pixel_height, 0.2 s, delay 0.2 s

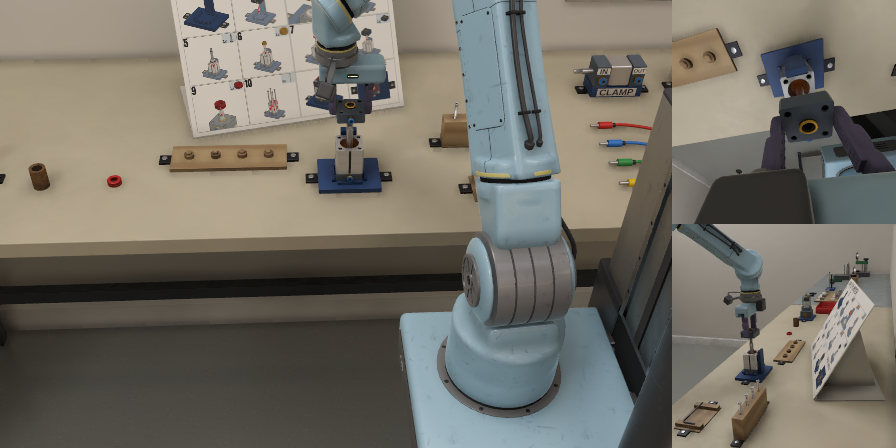R 7 748 1160, 1 100 0, 100 -1 4, 46. Camera 901, 1 66 75, 100 -1 0

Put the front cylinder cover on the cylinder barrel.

R335108147500500500490
